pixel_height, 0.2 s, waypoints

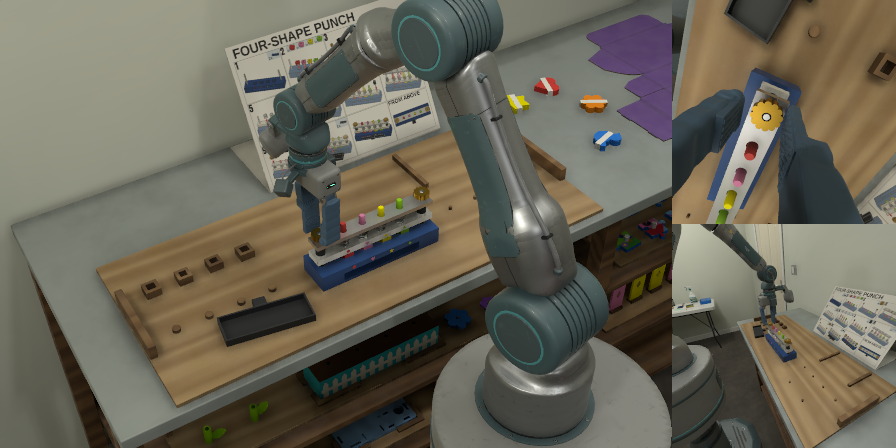R -78 1053 1245, 0 100 0, -61 0 79, 37. Base. Camera 1174, -2 65 76, 100 4 0

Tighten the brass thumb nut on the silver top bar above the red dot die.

R309230120500389500500 B501500500
